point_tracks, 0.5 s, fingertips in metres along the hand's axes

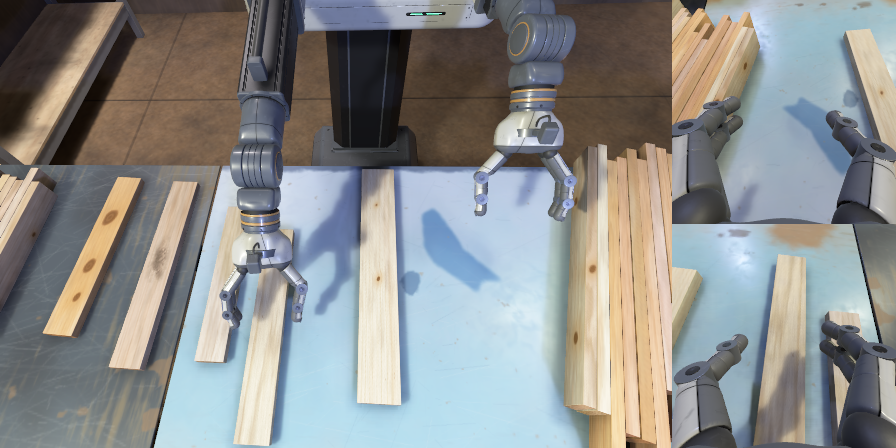R -116 150 592, 0 97 24, -100 3 -9, 81, tips 0 -50 146, 12 49 147, -12 49 147. L 291 -25 569, 0 97 25, -98 -4 19, 95, tips 0 57 146, 12 -55 147, -12 -55 146. Camera 637, -5 -48 -87
0: (261.2, 244.6, 0.563)
1: (295.9, 312.3, 0.597)
2: (233.9, 315.2, 0.588)
3 thumb: (0.000, -0.050, 0.146)
4 index: (0.012, 0.049, 0.147)
5 middle: (-0.012, 0.049, 0.147)
10: (527.5, 129.2, 0.539)
11: (479.5, 205.9, 0.579)
12: (557.5, 208.5, 0.558)
13 thumb: (0.000, 0.057, 0.146)
14 index: (0.012, -0.055, 0.147)
15 middle: (-0.012, -0.055, 0.146)

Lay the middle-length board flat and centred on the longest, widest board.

0: (261.7, 253.0, 0.585)
1: (287.5, 318.0, 0.617)
2: (244.1, 320.5, 0.611)
3 thumb: (0.000, -0.037, 0.146)
4 index: (0.012, 0.031, 0.147)
5 middle: (-0.012, 0.031, 0.147)
10: (527.5, 129.2, 0.539)
11: (479.3, 205.9, 0.580)
12: (557.8, 208.5, 0.558)
14 index: (0.012, -0.056, 0.147)
15 middle: (-0.012, -0.056, 0.147)
